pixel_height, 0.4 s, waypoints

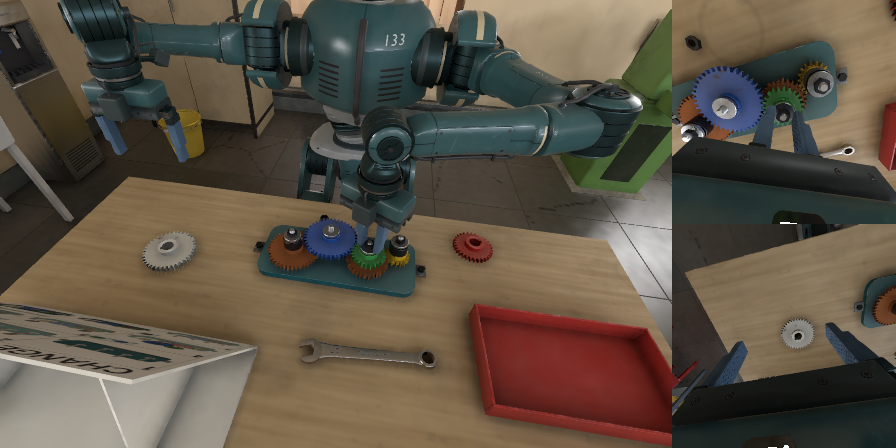R -325 321 514, 0 100 0, 99 0 -15, 110. L 74 424 396, 0 100 1, 79 0 -62, 24. Base. Camera 502, 2 69 72, 100 -3 0

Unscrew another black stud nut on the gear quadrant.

R150149182 L370240079500500500487 B500500500
